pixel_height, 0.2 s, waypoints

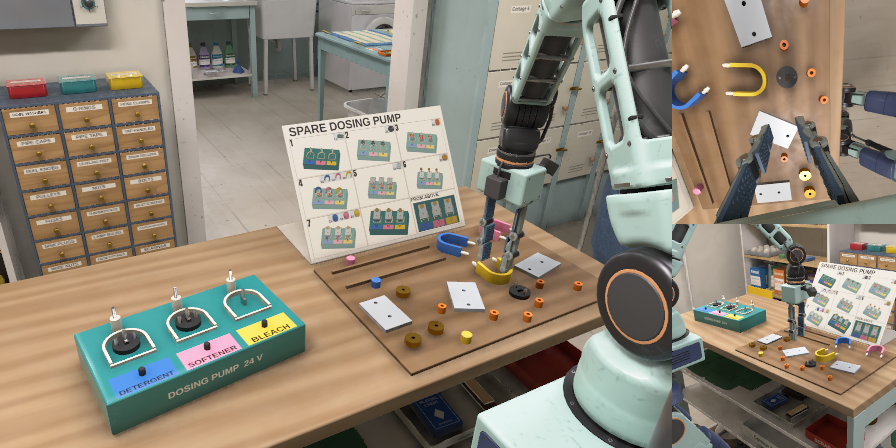R 314 524 893, -1 100 -1, 62 0 -79, 38. Base. Camera 635, 1 46 89, 100 -3 0

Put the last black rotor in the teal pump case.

R518258092500516499500
